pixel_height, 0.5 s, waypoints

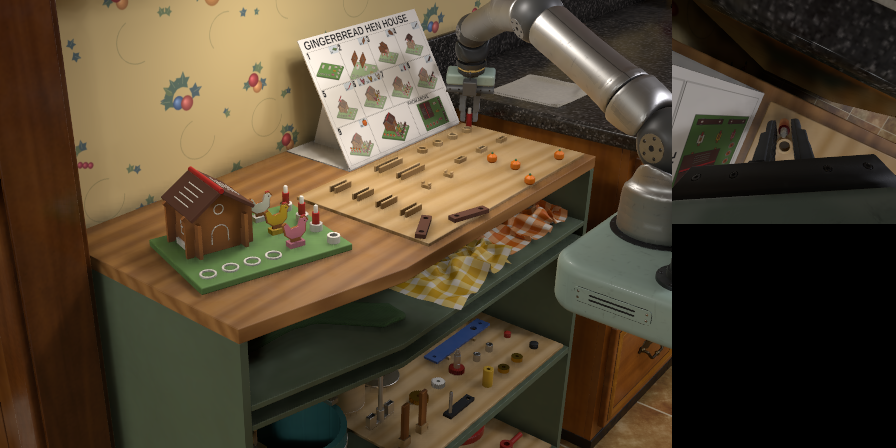R 319 709 2118, 4 98 20, 98 0 -20, 18. Base. Camera 748, 0 43 90, 100 1 0

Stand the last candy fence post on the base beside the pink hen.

R468111048500500500490 B500500500
